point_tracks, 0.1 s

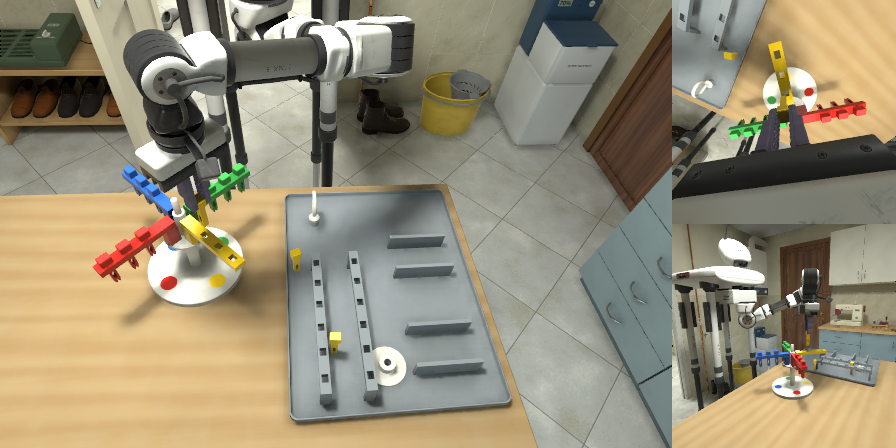R -213 -39 664, -7 61 79, -64 58 -50, 14. Base. Camera 761, 5 -63 -78
0: (179.5, 137.4, 0.569)
1: (205.1, 191.4, 0.672)
2: (187.5, 203.4, 0.655)
base: (0.000, 0.000, 0.000)

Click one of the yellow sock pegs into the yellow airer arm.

0: (178.3, 144.4, 0.578)
1: (200.1, 199.3, 0.677)
2: (189.7, 206.4, 0.667)
